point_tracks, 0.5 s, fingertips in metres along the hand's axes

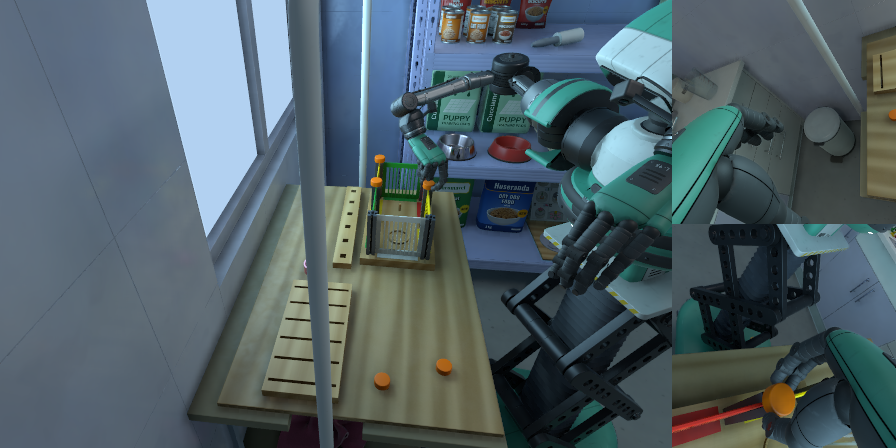R 260 -114 1128, 0 81 59, 66 44 -61, 28, tips 15 23 124, 24 65 125, 6 67 125, -10 43 56, -22 42 51. L 321 42 508, 1 81 59, 90 -27 35, 96, tips 15 12 123, 21 -106 124, 4 -106 125, -13 -107 122, -28 -104 102. Base. Camera 754, -1 -81 -59
0: (434.9, 141.7, 1.057)
1: (422.0, 178.5, 1.143)
2: (435.9, 185.1, 1.114)
3 thumb: (0.015, 0.023, 0.124)
4 index: (0.024, 0.065, 0.125)
5 middle: (0.006, 0.067, 0.125)
6 ring: (-0.010, 0.043, 0.056)
7 little: (-0.022, 0.042, 0.051)
10: (632.6, 171.7, 0.437)
11: (622.7, 243.6, 0.528)
12: (559.9, 271.5, 0.487)
13 thumb: (0.015, 0.012, 0.123)
14 index: (0.021, -0.106, 0.124)
15 middle: (0.004, -0.106, 0.125)
16 ring: (-0.013, -0.107, 0.122)
17 little: (-0.028, -0.104, 0.102)
base: (0.000, 0.000, 0.000)

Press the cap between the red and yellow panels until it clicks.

0: (438.4, 136.2, 1.042)
1: (422.3, 172.7, 1.133)
2: (441.9, 181.8, 1.093)
3 thumb: (0.015, 0.016, 0.124)
4 index: (0.024, 0.077, 0.125)
5 middle: (0.006, 0.076, 0.125)
6 ring: (-0.010, 0.041, 0.063)
7 little: (-0.021, 0.038, 0.056)
10: (632.6, 171.8, 0.437)
11: (622.6, 243.7, 0.528)
12: (559.9, 271.5, 0.487)
